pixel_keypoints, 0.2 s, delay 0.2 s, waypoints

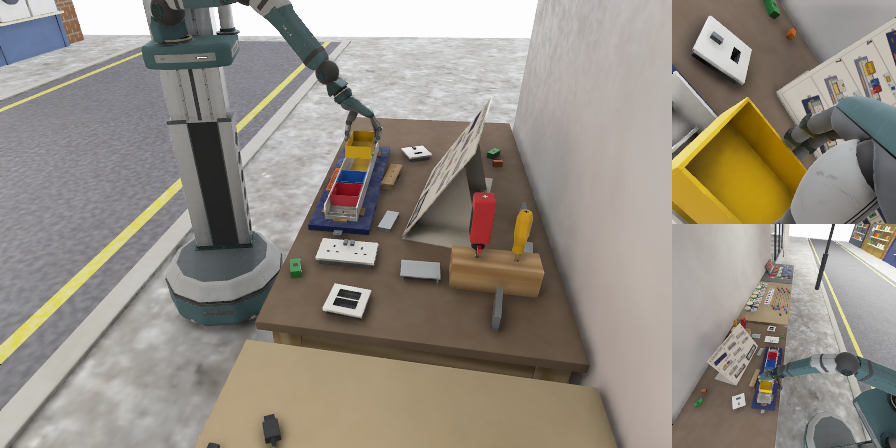R 85 -285 1499, -1 92 38, 98 8 -17, 79, tips 16 0 125, 23 94 126, 6 94 126. Base. Camera 688, -3 -84 -54

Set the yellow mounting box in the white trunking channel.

R524319503511373502536375504t500511501i500494500m500494500 B500500500
